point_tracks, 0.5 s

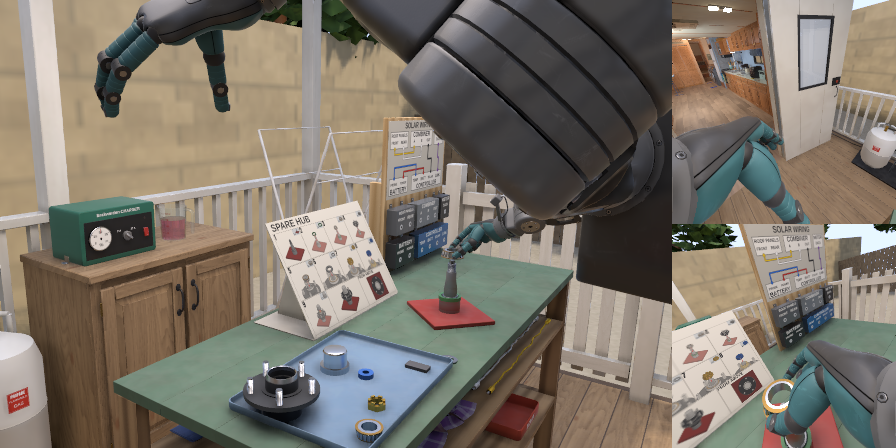R 312 72 1469, -74 66 14, 0 -20 98, 33, tips 16 13 124, 15 77 125, 6 45 63, -10 43 56. L -174 -131 578, -30 77 56, 85 -5 52, 96, tips 15 12 123, 21 -106 124, 4 -106 125, -13 -107 122. Base. Camera 1421, 2 -98 -21
0: (488.7, 220.6, 1.452)
1: (455.3, 253.0, 1.443)
2: (451.1, 247.9, 1.495)
3: (0.016, 0.013, 0.124)
4: (0.015, 0.077, 0.125)
5: (0.006, 0.045, 0.063)
6: (-0.010, 0.043, 0.056)
10: (184.2, -20.3, 0.511)
11: (220.9, 100.7, 0.609)
12: (107.9, 93.2, 0.548)
13: (0.015, 0.012, 0.123)
14: (0.021, -0.106, 0.124)
15: (0.004, -0.106, 0.125)
16: (-0.013, -0.107, 0.122)
base: (0.000, 0.000, 0.000)

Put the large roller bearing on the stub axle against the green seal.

0: (487.7, 229.8, 1.454)
1: (453.7, 261.4, 1.453)
2: (450.8, 257.5, 1.489)
3: (0.017, 0.031, 0.122)
4: (0.016, 0.059, 0.122)
10: (184.2, -20.3, 0.511)
11: (220.8, 100.6, 0.609)
12: (107.9, 93.2, 0.548)
